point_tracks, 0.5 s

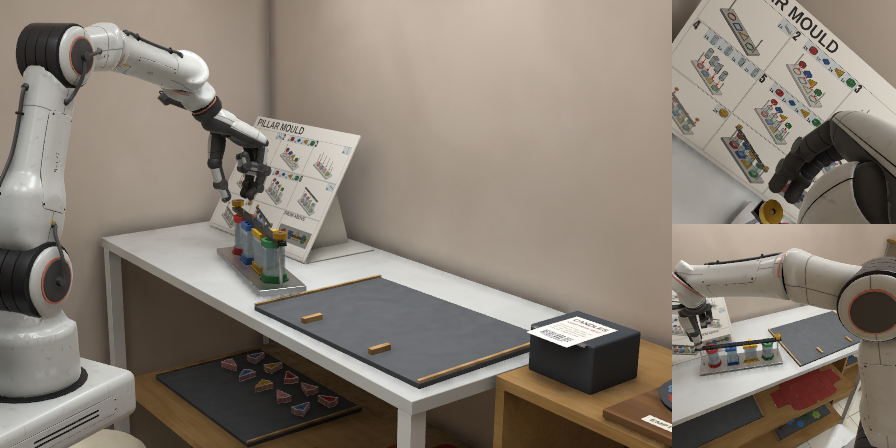R -217 -71 2009, 0 98 22, 78 -14 61, 33, tips 21 39 176, 34 94 178, 9 94 178, -14 58 88, -31 56 81. Base. Camera 1350, 0 -97 -24
0: (234.5, 136.1, 1.983)
1: (225.5, 192.1, 1.992)
2: (246.1, 189.3, 2.025)
3: (0.021, 0.039, 0.176)
4: (0.034, 0.094, 0.178)
5: (0.009, 0.094, 0.178)
6: (-0.014, 0.058, 0.088)
7: (-0.031, 0.056, 0.081)
base: (0.000, 0.000, 0.000)

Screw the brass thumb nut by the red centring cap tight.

0: (235.3, 136.4, 1.980)
1: (230.6, 193.2, 1.983)
2: (241.8, 188.7, 2.032)
6: (-0.014, 0.058, 0.093)
7: (-0.030, 0.056, 0.085)
